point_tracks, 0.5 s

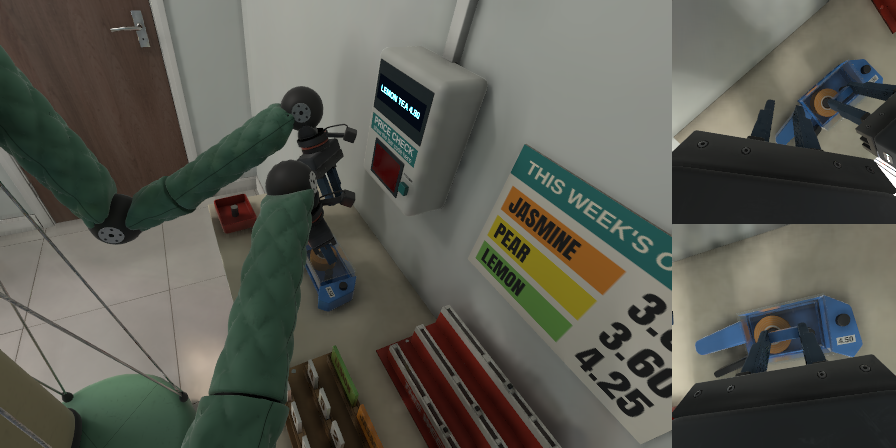R -20 58 752, 27 60 75, 40 64 -66, 39. L -4 -65 804, 32 83 46, -49 56 -67, 27. Camera 1470, 8 -74 -67
0: (307.5, 215.8, 0.662)
1: (320.9, 240.7, 0.771)
2: (331.1, 259.2, 0.732)
10: (315.8, 147.8, 0.749)
11: (328.5, 200.6, 0.789)
12: (338.3, 190.5, 0.820)

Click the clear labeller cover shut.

0: (307.5, 218.2, 0.666)
1: (324.0, 248.5, 0.762)
2: (327.5, 254.8, 0.749)
10: (315.9, 147.9, 0.749)
11: (328.5, 200.6, 0.789)
12: (338.3, 190.5, 0.820)
